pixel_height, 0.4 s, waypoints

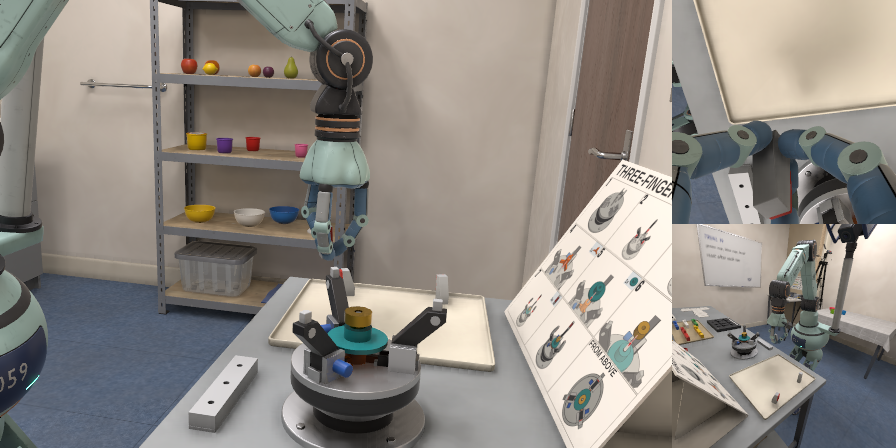R 5 232 816, 0 100 0, 67 0 -74, 10, tips 0 -18 145, 4 2 145, -14 9 146. Base. Camera 372, 1 24 97, 100 -4 0

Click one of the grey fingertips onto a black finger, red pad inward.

R339234181498490501490t500514493i486492490m517488489
